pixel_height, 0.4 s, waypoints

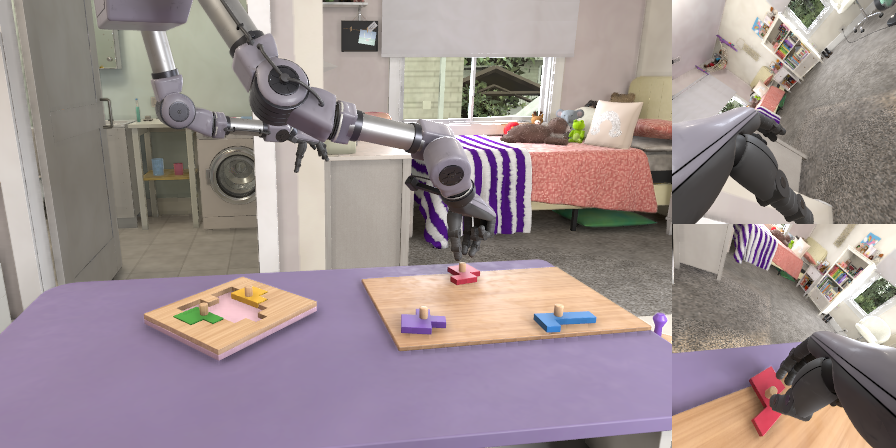R 257 349 1032, 0 100 0, 67 -1 74, 22, tips 15 29 125, 22 66 126, 5 66 126, -11 40 66, -27 38 59. L -86 287 1787, 8 94 34, -80 26 -54, 96, tips 15 12 123, 26 -105 124, 5 -106 125, -16 -106 122, -40 -102 103. Base. Camera 413, 0 27 96, 100 1 0

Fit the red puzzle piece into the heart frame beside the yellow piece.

R461261041499501500486t500508498i500494499m500494499r500500499l500500500 L310162126 B500500500
